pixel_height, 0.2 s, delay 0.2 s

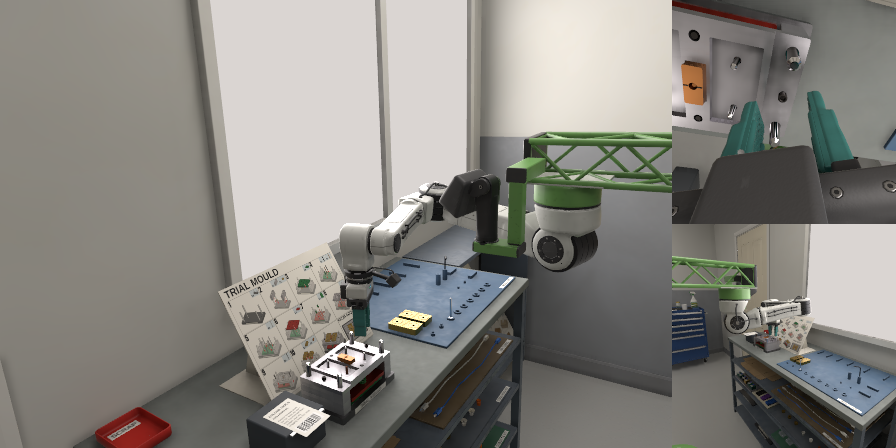R 29 583 1169, 0 100 1, 24 -1 97, 40. Base. Camera 717, -2 26 96, 100 6 0

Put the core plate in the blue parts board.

R345345123500545501500 B500500500
